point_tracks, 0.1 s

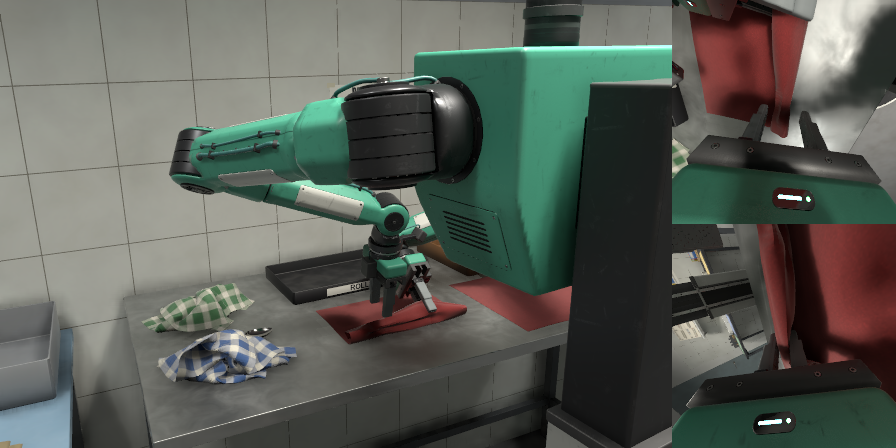R 208 193 1272, 34 74 -58, -21 66 72, 15. L 95 170 1204, -3 91 40, 39 38 -84, 48. Base. Camera 567, -3 -96 -27
0: (405.4, 267.0, 1.342)
1: (430.2, 304.6, 1.260)
2: (425.1, 313.2, 1.285)
10: (383.6, 252.7, 1.155)
11: (387.4, 311.4, 1.175)
12: (372.9, 295.4, 1.232)
base: (0.000, 0.000, 0.000)

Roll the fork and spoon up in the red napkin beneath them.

0: (405.4, 267.0, 1.341)
1: (430.1, 304.9, 1.260)
2: (425.3, 312.9, 1.284)
10: (390.1, 259.7, 1.132)
11: (389.3, 315.9, 1.171)
12: (375.0, 295.6, 1.222)
